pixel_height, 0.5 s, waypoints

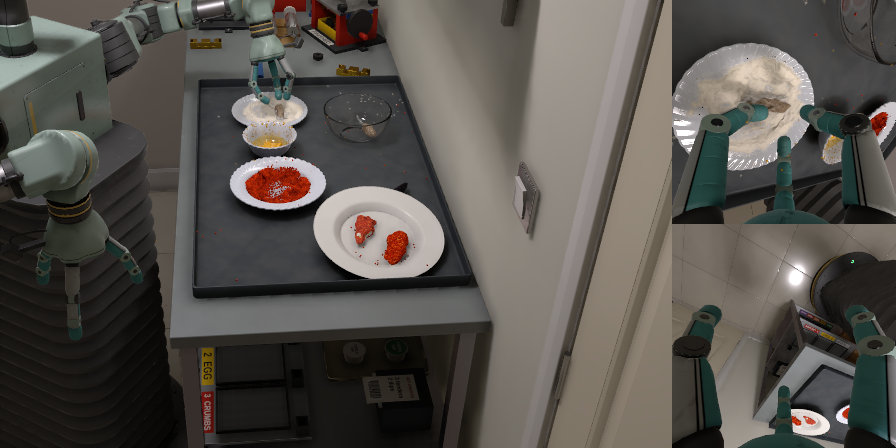R -348 878 1017, 0 100 0, -6 0 100, 142, tips 0 -82 147, 71 41 147, -71 41 147. L -114 1042 1977, 23 90 -36, 80 -39 -45, 42, tips 0 29 147, 25 -14 146, -25 -14 146. Base. Camera 1108, 2 59 81, 100 -3 0

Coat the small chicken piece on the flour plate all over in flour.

R085293229500500500500t500499500 L278097053465577454501t500500500i500499500m500500500 B500500500
